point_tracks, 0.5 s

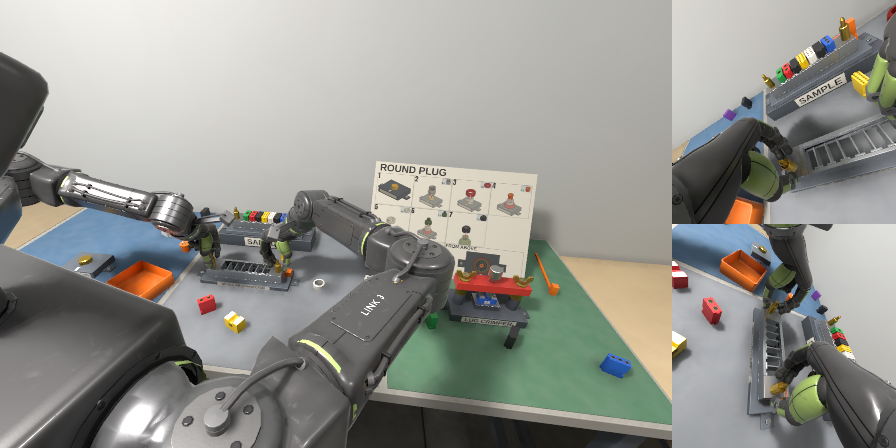R -147 102 815, -2 85 52, -82 -31 48, 23, tips 15 27 124, 24 66 125, 6 66 125, -10 41 66, -21 39 60. L -323 89 831, -1 85 53, 9 53 -84, 24, tips 15 -27 124, 24 -66 125, 7 -66 125, -10 -40 66, -21 -39 59. Base. Camera 1463, 2 -85 -52
0: (273.4, 222.7, 0.753)
1: (283.6, 266.2, 0.804)
2: (271.0, 259.9, 0.825)
3: (0.015, 0.027, 0.124)
4: (0.024, 0.066, 0.125)
5: (0.006, 0.066, 0.125)
6: (-0.010, 0.041, 0.066)
7: (-0.021, 0.039, 0.060)
10: (200.7, 217.7, 0.767)
11: (208.7, 262.5, 0.813)
12: (212.7, 252.1, 0.849)
13: (0.015, -0.027, 0.124)
14: (0.024, -0.066, 0.125)
15: (0.007, -0.066, 0.125)
16: (-0.010, -0.040, 0.066)
17: (-0.021, -0.039, 0.059)
base: (0.000, 0.000, 0.000)

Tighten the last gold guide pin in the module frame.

0: (273.3, 223.4, 0.753)
1: (285.4, 262.6, 0.819)
2: (268.2, 264.5, 0.811)
3: (0.014, 0.027, 0.124)
10: (201.3, 217.7, 0.769)
11: (215.9, 260.5, 0.821)
12: (206.1, 253.8, 0.844)
13: (0.015, -0.028, 0.124)
14: (0.023, -0.067, 0.125)
15: (0.007, -0.067, 0.125)
